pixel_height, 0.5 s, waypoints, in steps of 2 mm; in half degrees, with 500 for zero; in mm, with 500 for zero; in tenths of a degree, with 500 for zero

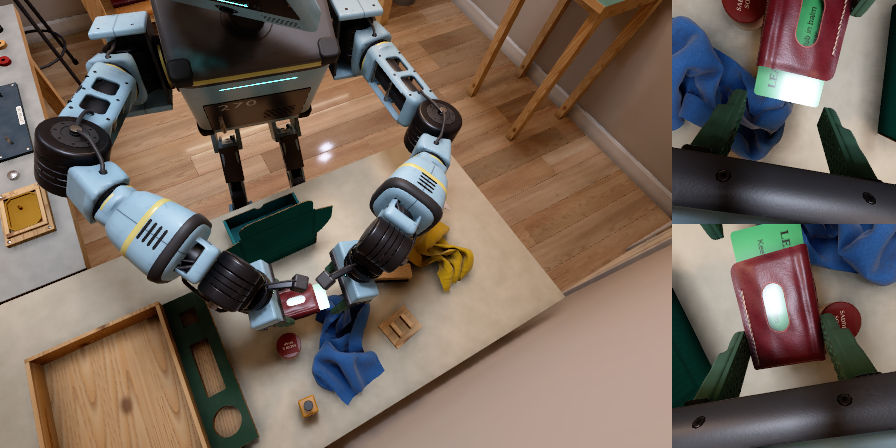R -49 761 212, 33 94 10, 31 -1 -95, 62. L 48 762 240, -35 93 -10, -30 -1 95, 64. Base. Camera 1738, 6 89 46, 100 -7 0

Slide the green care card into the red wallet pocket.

R282304489500500500490 L332291487508501475466
